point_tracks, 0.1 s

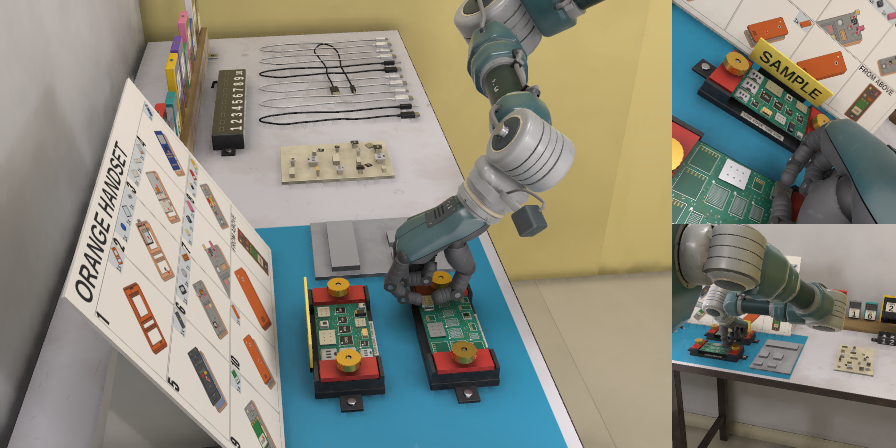R 107 95 941, 1 85 53, -100 1 0, 2, tips 18 34 106, 18 58 108, 7 43 70, -10 41 62, -21 40 56. Base. Camera 616, -2 -84 -54
0: (429.9, 217.4, 0.877)
1: (434.0, 302.8, 0.941)
2: (415.4, 303.0, 0.941)
3: (0.018, 0.034, 0.106)
4: (0.018, 0.058, 0.108)
5: (0.007, 0.043, 0.070)
6: (-0.010, 0.041, 0.062)
7: (-0.021, 0.040, 0.056)
base: (0.000, 0.000, 0.000)

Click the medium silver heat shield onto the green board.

0: (430.0, 219.9, 0.881)
1: (433.2, 304.8, 0.945)
2: (416.5, 305.2, 0.944)
3: (0.017, 0.035, 0.105)
4: (0.018, 0.055, 0.107)
7: (-0.021, 0.040, 0.055)
